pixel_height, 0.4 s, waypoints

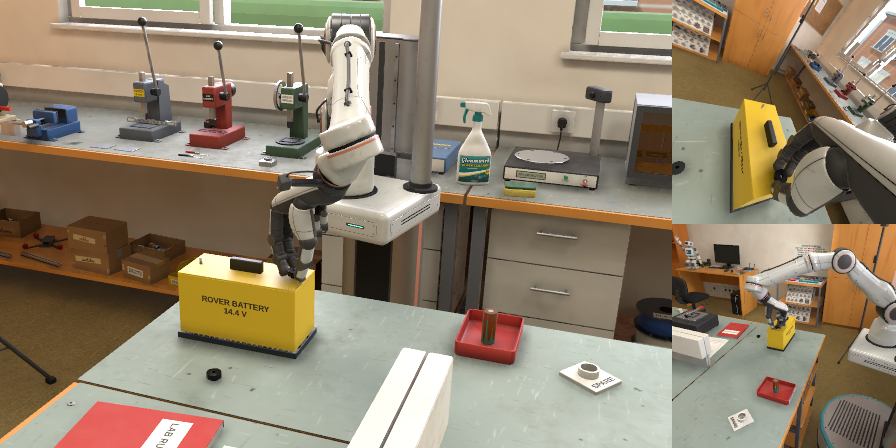R -63 529 1263, -1 100 -1, -54 0 84, 16, tips 21 48 176, 34 84 178, 8 85 177, -15 60 80, -31 59 72. Base. Camera 686, 1 33 94, 100 -2 0

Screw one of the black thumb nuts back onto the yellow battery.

R293267156501599498485t500512496i499493498m500494497r500500500l501499501 B500500500
